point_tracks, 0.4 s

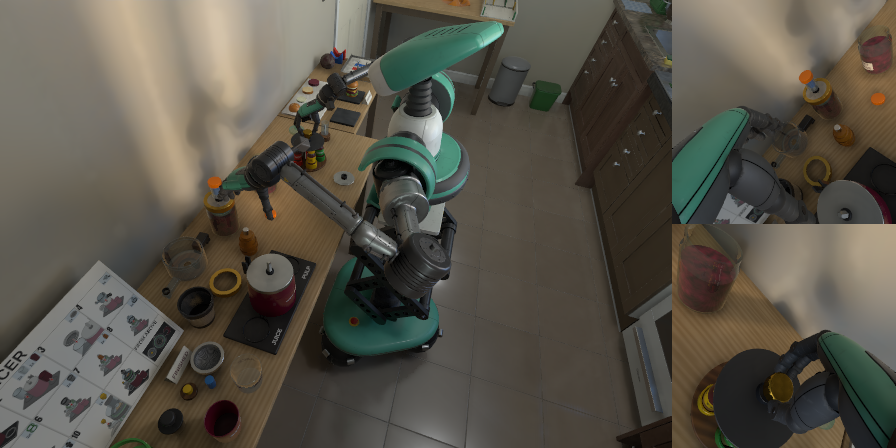R -111 -361 1457, -5 66 75, -100 -6 -2, 27, tips 14 26 124, 24 68 125, 6 67 125, -10 43 56, -22 42 51. L -200 -48 885, -6 66 75, 79 49 -38, 96, tips 15 12 123, 21 -106 124, 4 -106 125, -13 -107 122, -28 -104 102. Base. Camera 996, 6 -66 -75
0: (306.6, 103.0, 1.368)
1: (312.6, 131.1, 1.457)
2: (300.7, 130.3, 1.457)
3: (0.014, 0.026, 0.124)
4: (0.024, 0.068, 0.125)
5: (0.006, 0.067, 0.125)
6: (-0.010, 0.043, 0.056)
7: (-0.022, 0.042, 0.051)
10: (244.6, 163.2, 0.795)
11: (268.5, 214.4, 0.863)
12: (234.3, 191.4, 0.907)
13: (0.015, 0.012, 0.123)
14: (0.021, -0.106, 0.124)
15: (0.004, -0.106, 0.125)
16: (-0.013, -0.107, 0.122)
17: (-0.028, -0.104, 0.102)
base: (0.000, 0.000, 0.000)

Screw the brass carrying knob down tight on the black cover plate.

0: (306.3, 104.4, 1.371)
1: (309.2, 134.1, 1.452)
2: (304.3, 130.2, 1.468)
3: (0.017, 0.046, 0.118)
4: (0.022, 0.057, 0.123)
5: (0.005, 0.057, 0.121)
7: (-0.021, 0.042, 0.051)
10: (244.4, 163.2, 0.795)
11: (268.3, 214.4, 0.863)
12: (234.1, 191.4, 0.907)
15: (0.004, -0.106, 0.126)
